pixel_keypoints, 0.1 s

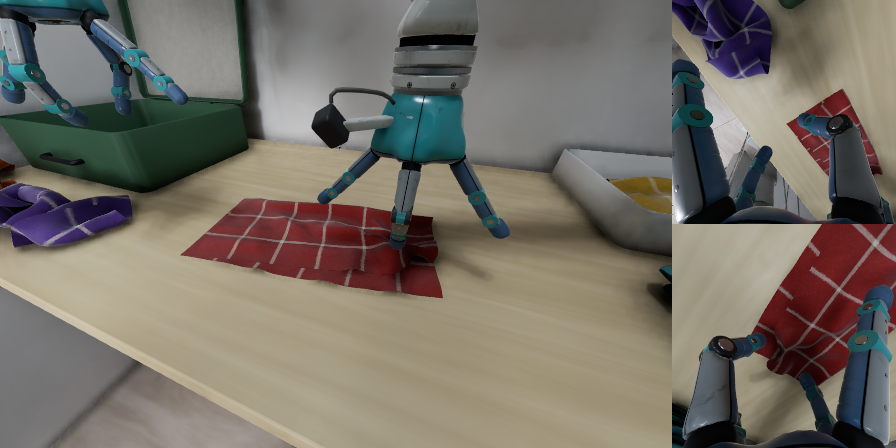R 75 -5 268, 0 83 56, 35 -52 78, 56, tips 0 -35 123, 95 0 110, 0 35 123, -92 0 112. L -265 -130 271, 0 82 57, 7 -56 82, 44, tips 0 29 123, 96 0 108, 0 -28 123, -96 0 108. Base. Head 4 34. Camera 1015, 0 -83 -56

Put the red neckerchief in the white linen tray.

R572296517544500529564458499t500500500i502500498m500500500r496500496 L187116500290319506237334493i500500500m500500500r500500500 E500500
